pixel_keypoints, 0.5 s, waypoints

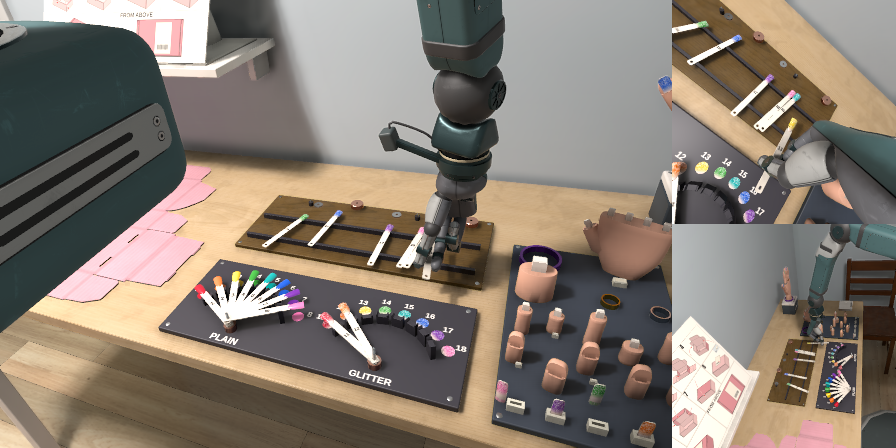R 142 57 629, -19 98 2, 40 6 91, 0, tips 43 45 120, 20 46 120, 5 40 63. Base. Camera 1273, -9 -82 -56

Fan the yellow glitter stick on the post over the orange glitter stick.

R563486419557630395557628401t499499500i500500500m500500500 B500500500
